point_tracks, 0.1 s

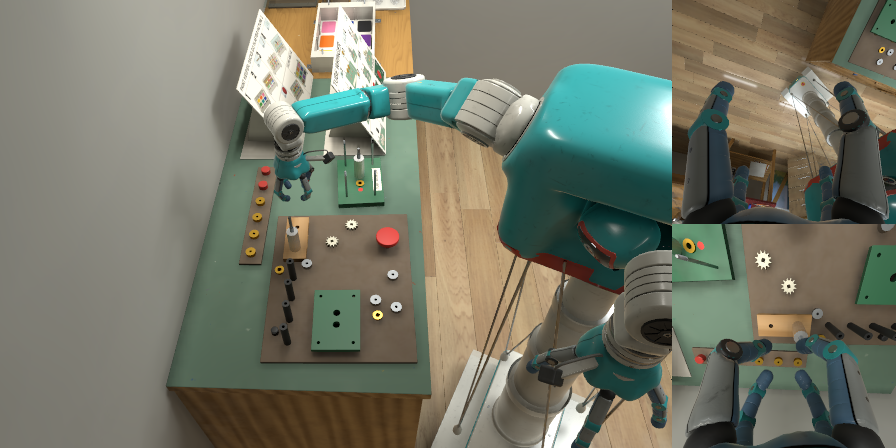R -96 -80 1313, 6 62 78, -72 57 -40, 40, tips 0 -26 123, 26 0 123, 0 27 123, -27 0 123. L 313 204 662, 6 63 77, -87 -34 35, 126, tips 0 73 123, 73 0 123, 0 -73 123, -73 0 123. Base. Camera 1165, -6 -63 -77
0: (288.5, 153.7, 1.219)
1: (304.2, 182.8, 1.324)
2: (285.6, 196.5, 1.301)
3: (0.000, -0.026, 0.123)
4: (0.026, 0.000, 0.123)
5: (0.000, 0.027, 0.123)
6: (-0.027, 0.000, 0.123)
10: (628.1, 345.6, 0.570)
11: (532.8, 365.1, 0.688)
12: (657.8, 419.1, 0.637)
13: (0.000, 0.073, 0.123)
14: (0.073, 0.000, 0.123)
15: (0.000, -0.073, 0.123)
16: (-0.073, 0.000, 0.123)
base: (0.000, 0.000, 0.000)

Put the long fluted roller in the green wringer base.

0: (280.9, 166.9, 1.215)
1: (296.9, 195.3, 1.320)
2: (278.1, 209.0, 1.296)
4: (0.027, 0.000, 0.123)
10: (628.3, 345.3, 0.570)
11: (533.0, 364.9, 0.688)
12: (658.0, 418.9, 0.637)
